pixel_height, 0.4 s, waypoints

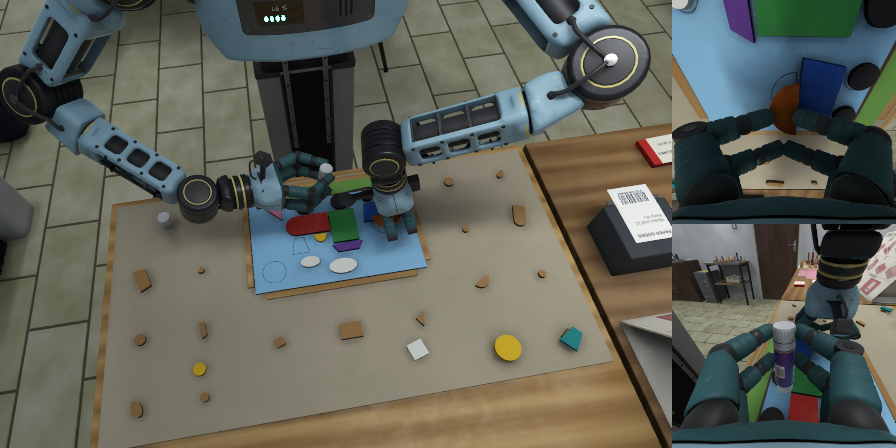R -39 693 503, 93 18 32, 33 0 -94, 16, tips 19 -16 131, 19 17 130, -19 17 131, -19 -16 130. L 102 777 465, 19 98 3, -16 0 99, 15, tips 19 15 109, 19 -16 109, -19 -7 109, -19 6 109. Base. Camera 805, -2 86 50, 100 2 0

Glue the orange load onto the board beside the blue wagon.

R322177113500500500485t500522490i501464478m501463477r501536476 L397219025500501501496t500498499i500502499m500503498r500498499 B500500500
